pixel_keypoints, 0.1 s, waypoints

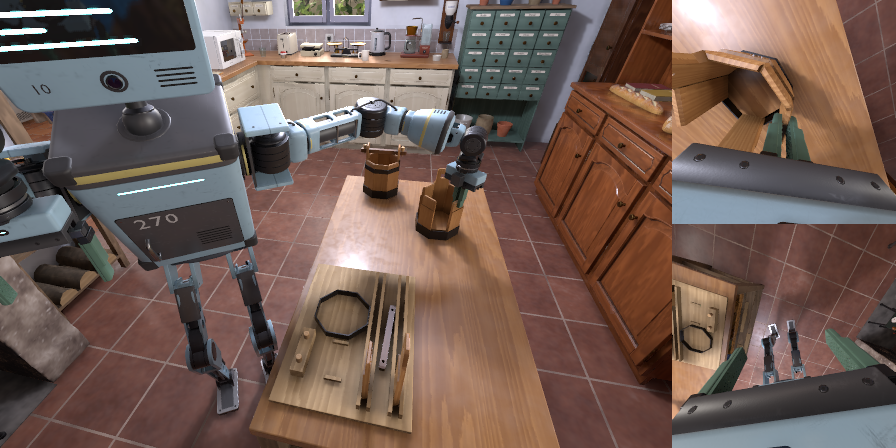R -392 82 442, 2 80 61, -94 22 -26, 110. L 395 -70 1019, 1 80 60, 57 49 -66, 8. Base. Camera 1510, -2 -79 -61

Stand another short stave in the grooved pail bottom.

R167481501275567501168604501 L629417500626472493613462509 B500500500
